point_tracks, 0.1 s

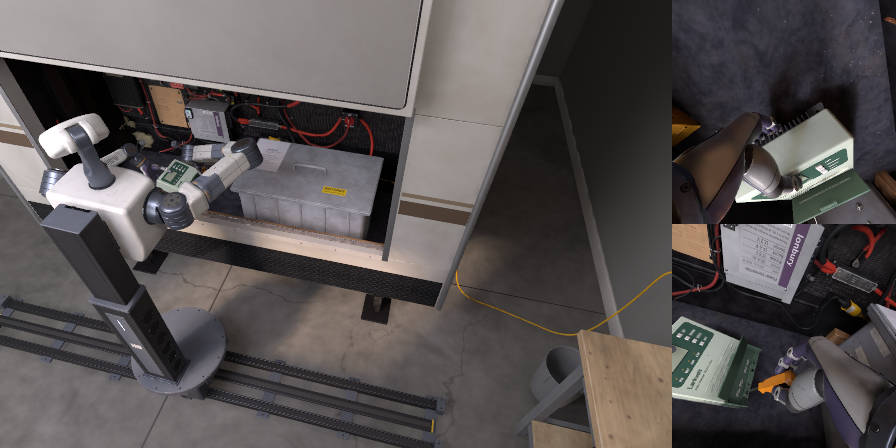R -612 -246 1952, -27 58 77, 48 -61 63, 17, tips 15 30 124, 23 60 125, 6 64 125, -10 43 56, -22 42 51. L -838 -238 2128, 94 29 15, 30 -57 -77, 66, tips 15 -8 124, 21 -88 125, 4 -88 125, -12 -88 122, -27 -96 106. Base. Camera 1536, 2 -67 -74
0: (203.6, 151.7, 1.860)
1: (200.1, 172.1, 1.940)
2: (205.5, 167.9, 1.964)
3: (0.015, 0.030, 0.124)
4: (0.023, 0.060, 0.125)
5: (0.006, 0.064, 0.125)
6: (-0.010, 0.043, 0.056)
7: (-0.022, 0.042, 0.051)
10: (145.0, 168.4, 2.110)
11: (169.0, 170.2, 2.095)
12: (169.1, 181.3, 2.161)
13: (0.015, -0.008, 0.124)
14: (0.021, -0.088, 0.125)
15: (0.004, -0.088, 0.125)
16: (-0.012, -0.088, 0.122)
17: (-0.027, -0.096, 0.106)
base: (0.000, 0.000, 0.000)

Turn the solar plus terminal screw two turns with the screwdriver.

0: (204.2, 152.0, 1.860)
1: (201.5, 171.7, 1.944)
2: (204.8, 169.2, 1.959)
3: (0.017, 0.056, 0.114)
4: (0.021, 0.049, 0.121)
5: (0.006, 0.048, 0.117)
6: (-0.010, 0.044, 0.056)
7: (-0.021, 0.042, 0.051)
10: (145.0, 168.2, 2.109)
11: (169.0, 171.0, 2.099)
12: (169.1, 180.2, 2.154)
13: (0.014, -0.047, 0.116)
14: (0.021, -0.064, 0.123)
15: (0.005, -0.075, 0.123)
16: (-0.012, -0.083, 0.122)
17: (-0.027, -0.094, 0.107)
